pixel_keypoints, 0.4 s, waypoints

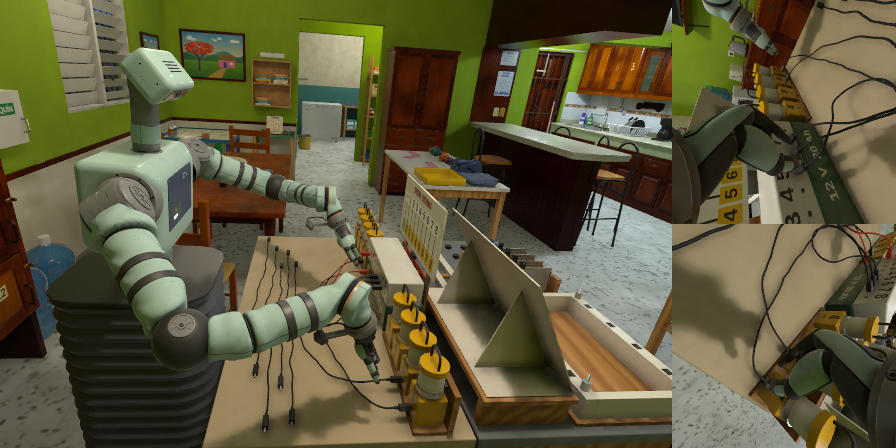R 82 312 777, 35 93 -11, 10 8 99, 12, tips 13 22 104, 12 57 105, 5 36 60. L 53 110 1110, 34 81 48, -35 -37 86, 12, tips 13 -22 104, 13 -57 105, 6 -37 59. Base. Camera 676, 6 -93 -37

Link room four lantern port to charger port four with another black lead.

R501632490512723492516717475t501511497i502490498m500500501 L487492555495532559499536574t500493499i500507499m500500503 B500500500
